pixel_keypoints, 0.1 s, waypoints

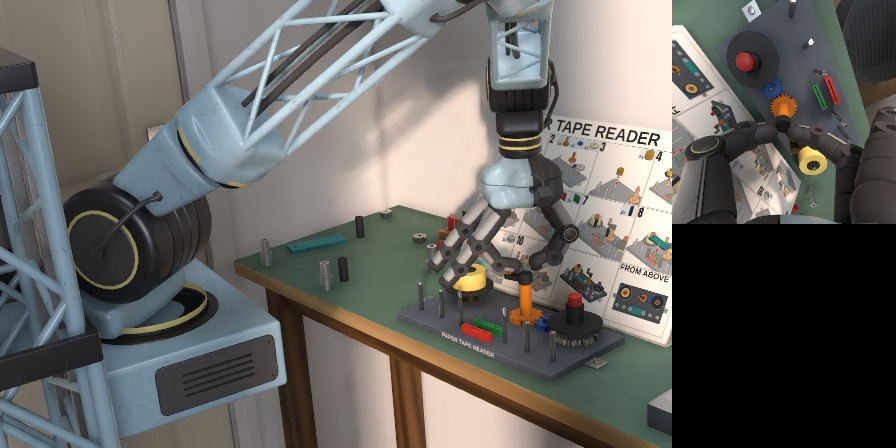R 278 65 1383, 9 94 32, -99 12 -6, 11, tips 0 -20 158, 30 121 161, 0 14 160, -30 124 157. Base. Camera 621, -9 -94 -32

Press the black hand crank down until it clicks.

R683449500693563499679565500t500506499i500503497m500492499r500500500 B500500500
